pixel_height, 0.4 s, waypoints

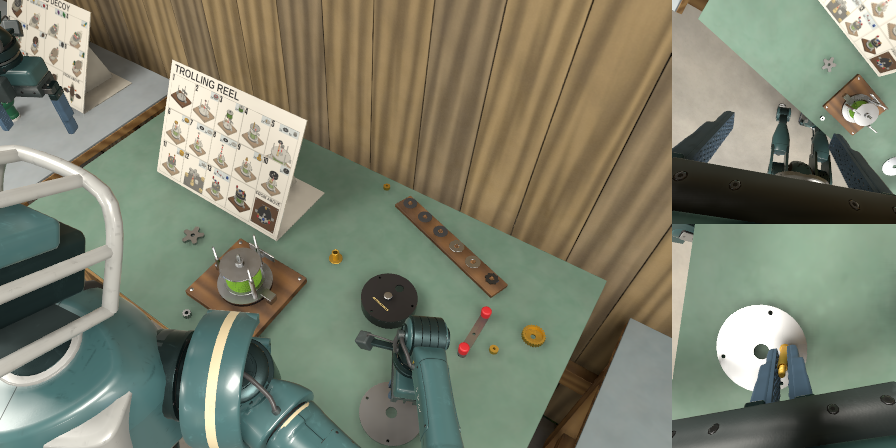R 78 947 394, -17 99 1, 10 0 100, 10. L -536 575 724, 0 100 -1, 99 0 -11, 110. Base. Camera 990, -2 77 64, 100 3 0

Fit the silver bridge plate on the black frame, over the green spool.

R371341127505445494497 L037123415 B500500500
